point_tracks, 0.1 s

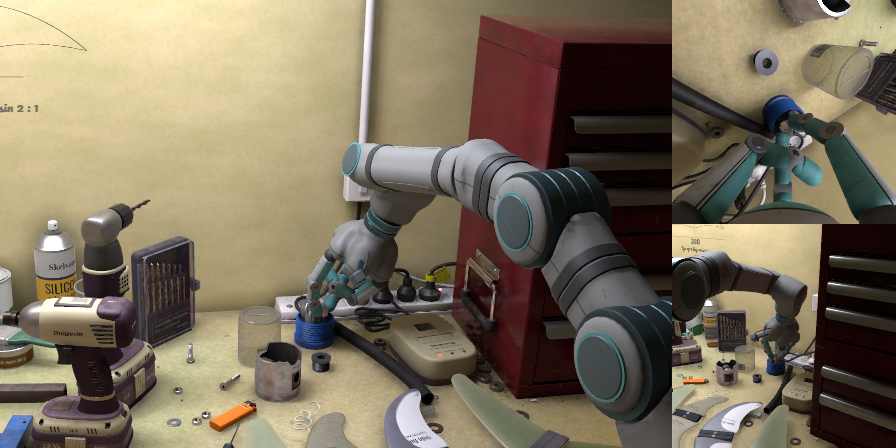R -13 141 1500, -45 75 48, -67 -64 37, 26, tips 0 34 120, 16 8 182, -16 6 181. Camera 1618, 4 -94 -34
0: (360.5, 254.4, 1.443)
1: (336.7, 315.3, 1.492)
2: (318.6, 296.9, 1.509)
3: (0.000, 0.034, 0.120)
4: (0.016, 0.008, 0.182)
5: (-0.016, 0.006, 0.181)

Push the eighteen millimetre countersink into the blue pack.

0: (360.0, 253.8, 1.447)
1: (333.8, 312.8, 1.496)
2: (321.4, 300.5, 1.508)
3: (0.000, 0.034, 0.121)
4: (0.004, 0.006, 0.177)
5: (-0.005, 0.005, 0.177)
